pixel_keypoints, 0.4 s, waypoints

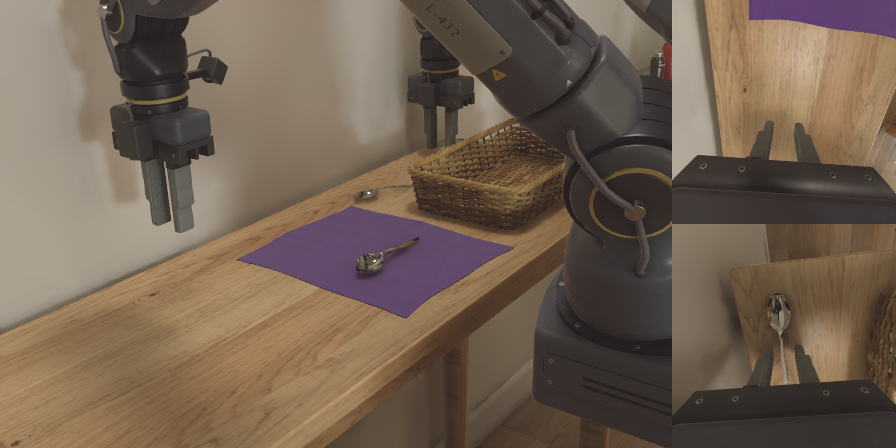R 187 -144 1506, 6 93 36, 76 20 -62, 28. L -179 -8 920, 5 93 37, 76 20 -61, 28. Base. Camera 452, -5 -93 -37

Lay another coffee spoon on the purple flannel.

R603287501598384496608387508 L322327500 B500500500
